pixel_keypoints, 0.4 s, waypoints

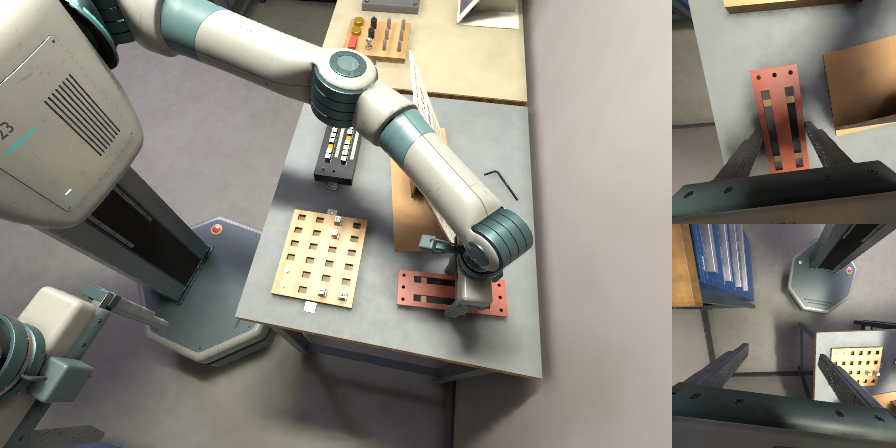R -268 191 442, 5 45 89, 37 -84 40, 128. L 239 138 719, 5 45 89, 13 -89 44, 79. Base. Camera 1540, -5 -45 -89

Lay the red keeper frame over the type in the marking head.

R216711500 L631568482614567480615627489 B500500500
